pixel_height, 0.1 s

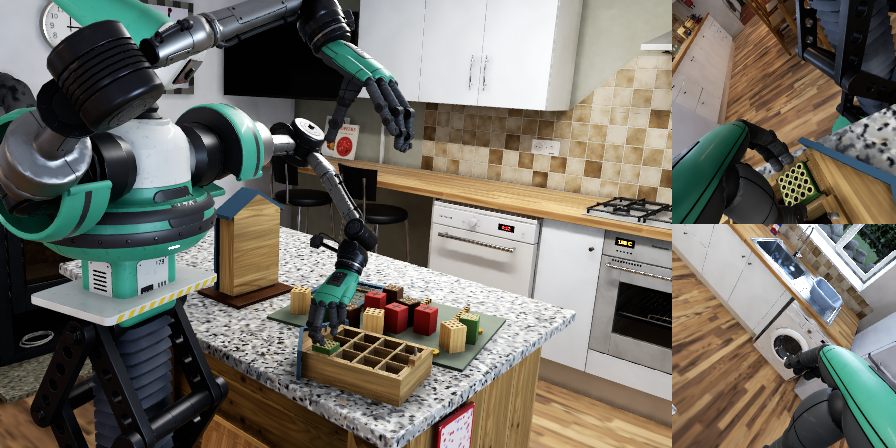R 48 82 899, 0 100 0, 89 0 -46, 96, tips 15 -12 123, 21 106 124, 4 106 125, -13 107 122, -28 104 102. L 2 517 1203, 1 100 -2, 53 1 85, 42, tips 15 -15 125, 24 -73 126, 6 -72 126, -10 -43 56, -22 -42 51. Base. Camera 608, 1 23 97, 100 -5 0

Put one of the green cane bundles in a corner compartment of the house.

R366137526 L325317114500504500517t500509500i500489500m500488500r500500503l501502503 B500500500
